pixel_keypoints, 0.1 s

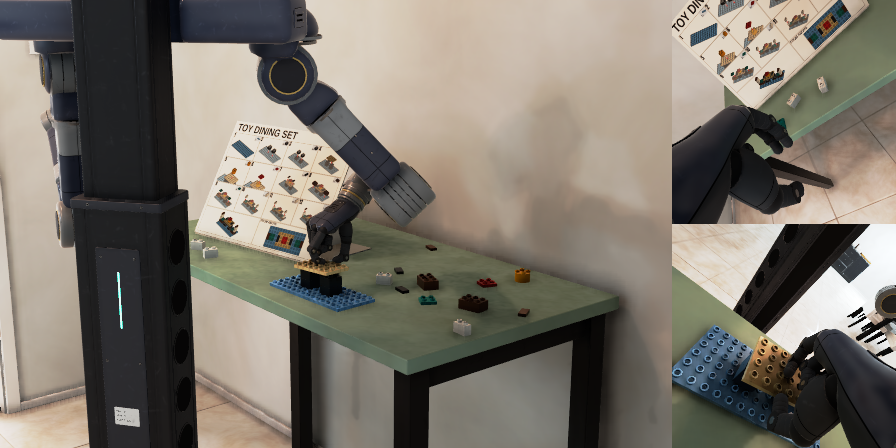R -17 86 2114, -11 98 14, -77 1 -64, 11, tips 17 28 107, 18 64 108, 6 45 63, -10 42 56, -22 41 51. L -482 -36 2319, 1 97 24, -78 16 -61, 41, tips 15 -18 124, 24 -75 126, 7 -75 126, -10 -40 66, -21 -39 60. Base. Camera 1413, -1 -97 -24

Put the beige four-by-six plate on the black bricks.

R497475498495561498487562502t500503498i501495498m500500500r500500501l500500500 L281395500270477499297471501t500500500i499500500m500500500r500500500l500500500 B500500500
